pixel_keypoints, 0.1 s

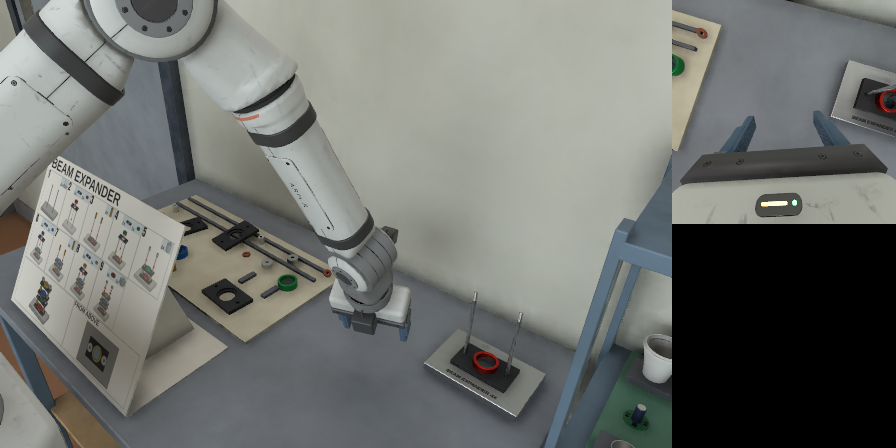R 64 166 821, 14 56 82, 95 17 -28, 83. Base. Camera 629, 0 -86 -51

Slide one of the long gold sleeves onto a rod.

R505586527490630516529638538 B500500500
